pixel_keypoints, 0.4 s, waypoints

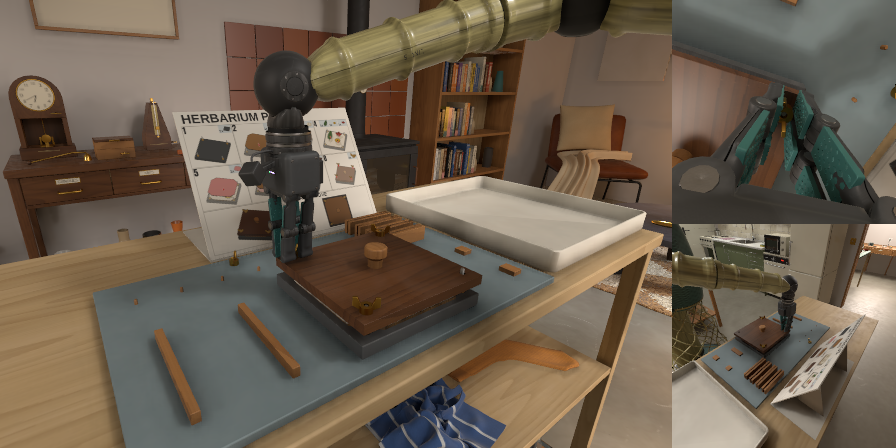R -67 33 591, -1 94 34, -60 -28 75, 13. Base. Camera 1140, 1 -94 -34

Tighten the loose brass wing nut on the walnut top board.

R453415498453535498457524501 B500500500
